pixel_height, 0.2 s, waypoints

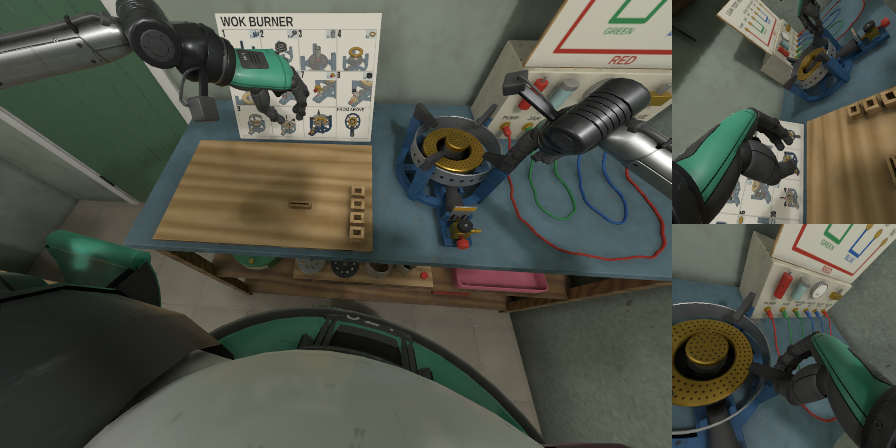R 363 369 342, -5 99 14, 76 -5 64, 7, tips 15 36 124, 24 58 126, 6 58 125, -10 43 56, -22 42 51. L -100 290 398, 7 95 31, -92 18 -34, 20, tips 14 -29 124, 24 -65 126, 6 -64 125, -10 -40 66, -22 -39 59. Base. Head 14 57. Camera 512, -2 88 47, 100 2 0

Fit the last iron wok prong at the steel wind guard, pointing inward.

R509161142500500500499t500499500i500501500m500501500r500499500l501500500 L288114222500500500499t500500500i500500500m500499500r500500499l500500500 B500500500
